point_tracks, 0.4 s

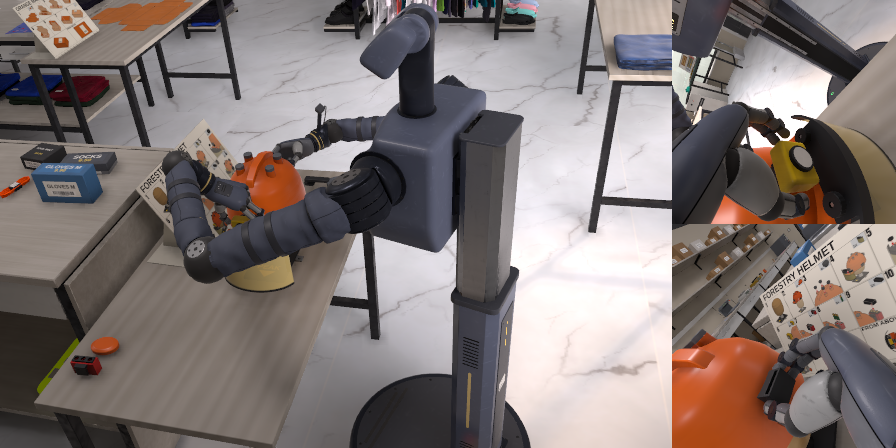R -160 -166 1876, -24 71 -66, -96 -9 26, 29, tips 16 24 124, 24 68 125, 5 68 125, -10 43 56, -22 42 51. L -235 -6 1636, 18 56 81, -96 -7 27, 65, tips 15 -6 124, 24 -86 125, 6 -86 125, -10 -41 61, -22 -40 56. Base. Camera 1163, -9 -81 -58
0: (291.6, 139.5, 1.956)
1: (287.8, 166.1, 1.870)
2: (271.7, 165.0, 1.882)
3: (0.016, 0.024, 0.124)
4: (0.024, 0.068, 0.125)
5: (0.005, 0.068, 0.125)
6: (-0.010, 0.043, 0.056)
7: (-0.022, 0.042, 0.051)
10: (226.3, 192.2, 1.539)
11: (226.0, 219.5, 1.648)
12: (257.2, 222.0, 1.625)
13: (0.015, -0.006, 0.124)
14: (0.024, -0.086, 0.125)
15: (0.006, -0.086, 0.125)
16: (-0.010, -0.041, 0.061)
17: (-0.022, -0.040, 0.056)
base: (0.000, 0.000, 0.000)

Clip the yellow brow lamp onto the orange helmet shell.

0: (291.5, 139.7, 1.956)
1: (285.3, 166.1, 1.872)
2: (274.1, 165.4, 1.881)
3: (0.022, 0.068, 0.104)
4: (0.021, 0.044, 0.116)
5: (0.005, 0.046, 0.115)
6: (-0.011, 0.043, 0.056)
10: (224.3, 183.9, 1.526)
11: (224.4, 212.0, 1.634)
12: (255.4, 214.3, 1.612)
16: (-0.010, -0.041, 0.063)
17: (-0.022, -0.040, 0.059)
